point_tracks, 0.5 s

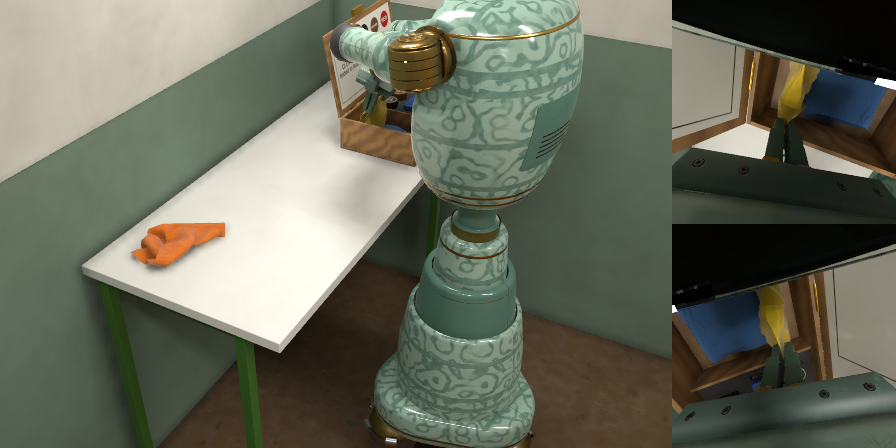R 142 -389 2203, -23 71 66, -84 -49 23, 4. L 95 -340 2133, -24 71 66, 85 49 -22, 4. Base. Camera 1075, 0 -82 -57
0: (393.3, 60.1, 2.124)
1: (385.3, 96.1, 2.200)
2: (378.5, 92.5, 2.206)
10: (378.8, 71.9, 2.053)
11: (370.9, 108.5, 2.130)
12: (363.9, 104.8, 2.135)
base: (0.000, 0.000, 0.000)

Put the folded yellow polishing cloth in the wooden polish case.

0: (403.1, 70.1, 2.125)
1: (395.2, 106.0, 2.201)
2: (387.9, 102.2, 2.207)
10: (389.3, 82.3, 2.055)
11: (381.6, 118.9, 2.131)
12: (374.0, 114.9, 2.137)
